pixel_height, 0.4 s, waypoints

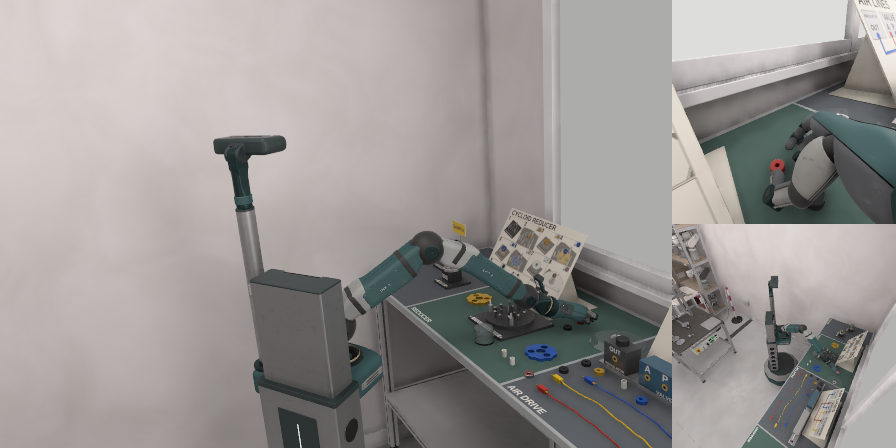R 680 886 1724, 44 66 61, 81 0 -59, 22, tips 17 21 107, 17 73 108, 6 44 74. Base. Camera 906, -3 28 96, 99 11 0

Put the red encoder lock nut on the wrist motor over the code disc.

R580321000500499500500t500500500i500500500m500500500 B500500500
